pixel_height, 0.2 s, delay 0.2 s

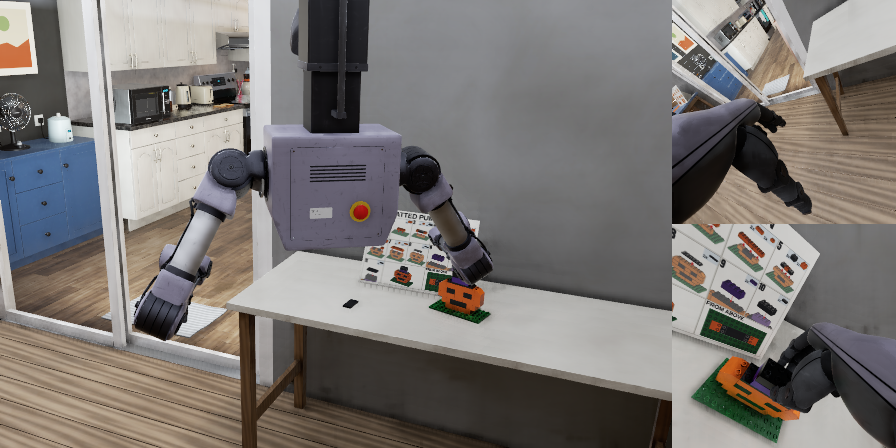R 454 781 1977, -1 100 0, 62 0 78, 25, tips 15 26 124, 22 66 125, 5 66 124, -12 43 56, -28 40 51. L -420 781 1632, 0 100 0, 22 0 -98, 96, tips 15 12 123, 26 -105 124, 5 -106 125, -16 -106 122, -40 -102 103. Base. Camera 929, 1 30 95, 100 -2 0

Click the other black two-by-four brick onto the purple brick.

R461275135499501501485t503530488i499483495m500486495r500500500l500500500 L183309148500500500500t500500500 B500500500
